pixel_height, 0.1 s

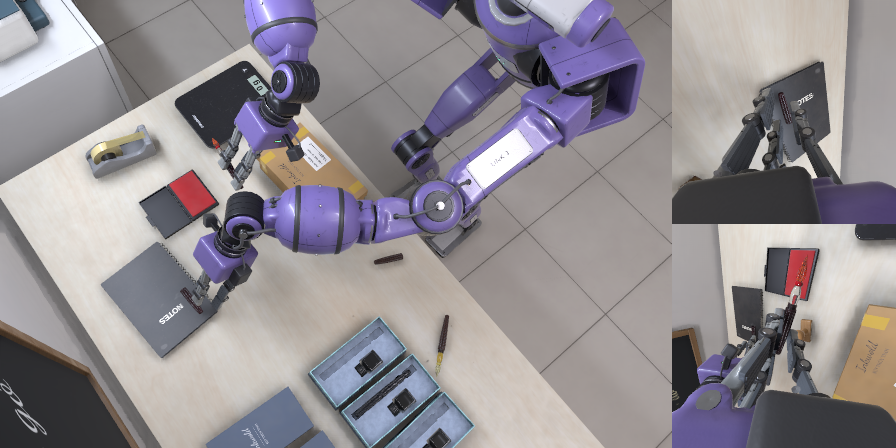R -135 1108 578, -48 83 -28, 70 55 46, 12. L -193 1207 345, -37 87 -33, -68 -50 -54, 18. Camera 1279, 6 92 39, 100 -6 0

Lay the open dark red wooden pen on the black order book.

R221189161499500501495 L222302101501500500500
